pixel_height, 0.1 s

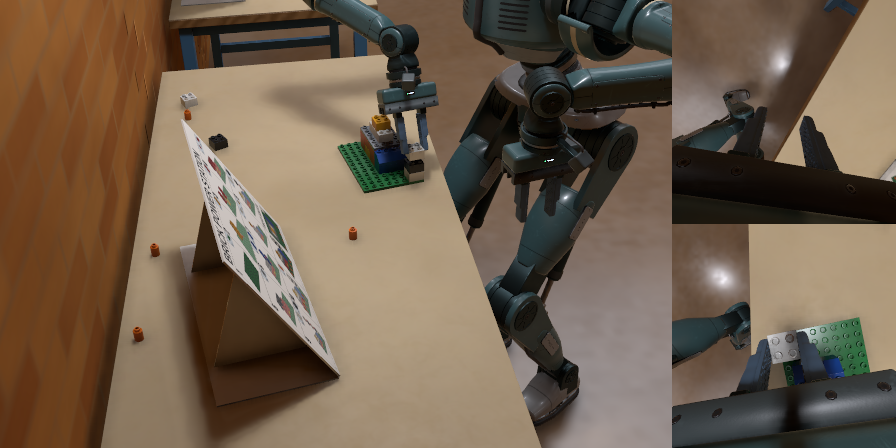R 117 899 1536, 12 91 -40, -96 0 -28, 30. L 283 810 1168, 0 100 0, -96 0 -29, 39. Base. Camera 977, -3 58 82, 100 4 0

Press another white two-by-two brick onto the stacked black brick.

R413145077500500500490 L535209167 B500500500
